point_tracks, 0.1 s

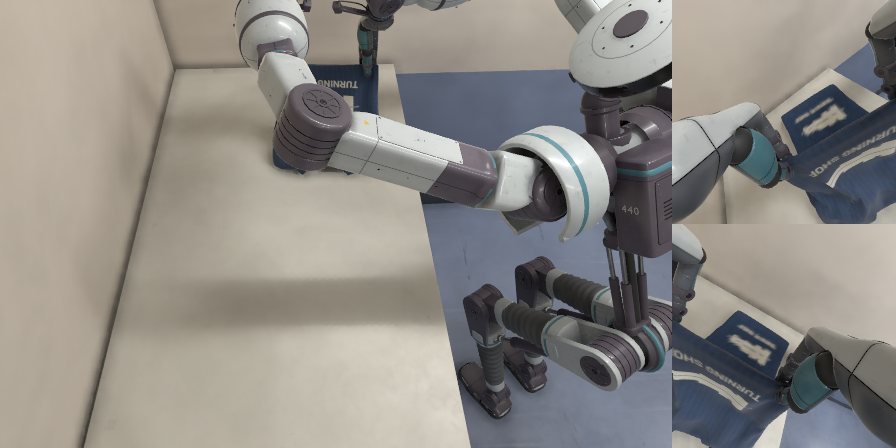R 81 -420 1312, -2 75 66, 4 -66 75, 2, tips 19 41 153, 30 62 155, 6 64 155. L -139 -429 1319, -1 76 65, -4 65 -76, 1, tips 20 -40 154, 29 -61 154, 5 -62 154. Base. Camera 1049, 0 -61 -79
0: (368.3, 18.7, 1.233)
1: (365.6, 66.7, 1.304)
2: (365.6, 63.3, 1.320)
3: (0.019, 0.041, 0.153)
4: (0.030, 0.062, 0.155)
5: (0.006, 0.064, 0.155)
10: (280.3, 16.1, 1.241)
11: (282.6, 64.0, 1.311)
12: (283.5, 60.7, 1.327)
13: (0.020, -0.040, 0.154)
14: (0.029, -0.061, 0.154)
15: (0.005, -0.062, 0.154)
base: (0.000, 0.000, 0.000)

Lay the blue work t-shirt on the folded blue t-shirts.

0: (368.0, 20.7, 1.261)
1: (365.3, 67.4, 1.333)
2: (365.2, 64.3, 1.348)
3: (0.025, 0.077, 0.139)
4: (0.028, 0.040, 0.144)
5: (0.007, 0.053, 0.149)
10: (281.8, 18.6, 1.268)
11: (284.0, 65.2, 1.340)
12: (284.8, 62.2, 1.355)
13: (0.026, -0.078, 0.139)
14: (0.028, -0.040, 0.145)
15: (0.007, -0.052, 0.149)
